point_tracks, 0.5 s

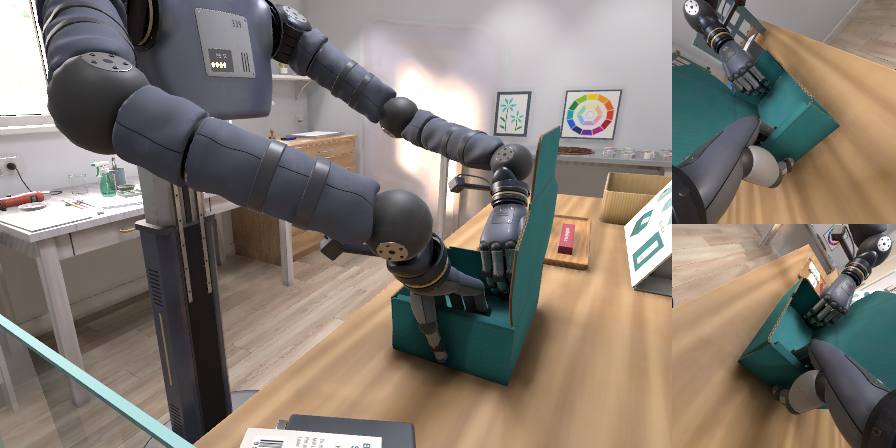R 144 163 548, 18 97 18, 56 -25 79, 12, tips 16 35 123, 21 62 124, 4 62 125, -13 64 121, -27 64 109. L 287 105 722, 18 97 19, 56 -26 79, 3, tips 16 -40 122, 22 -58 124, 4 -58 123, -12 -58 121, -27 -58 109. Base. Camera 1195, -2 -96 -29
0: (430.7, 260.3, 0.527)
1: (439.1, 352.4, 0.536)
2: (447.8, 340.5, 0.561)
3: (0.016, 0.035, 0.123)
4: (0.021, 0.062, 0.124)
5: (0.004, 0.062, 0.125)
6: (-0.013, 0.064, 0.121)
7: (-0.027, 0.064, 0.109)
10: (491.7, 216.3, 0.700)
11: (501.0, 280.5, 0.731)
12: (497.6, 285.4, 0.713)
13: (0.016, -0.040, 0.122)
14: (0.022, -0.058, 0.124)
15: (0.004, -0.058, 0.123)
16: (-0.012, -0.058, 0.121)
17: (-0.027, -0.058, 0.109)
base: (0.000, 0.000, 0.000)

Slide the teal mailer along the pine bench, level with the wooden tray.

0: (431.8, 261.3, 0.527)
1: (439.9, 354.1, 0.534)
2: (449.2, 341.2, 0.561)
3: (0.015, 0.032, 0.124)
4: (0.021, 0.063, 0.125)
6: (-0.013, 0.064, 0.122)
10: (493.3, 220.3, 0.703)
11: (502.2, 284.2, 0.733)
12: (499.5, 288.6, 0.717)
13: (0.018, -0.067, 0.109)
14: (0.020, -0.042, 0.117)
15: (0.005, -0.046, 0.117)
16: (-0.012, -0.054, 0.119)
17: (-0.027, -0.057, 0.108)
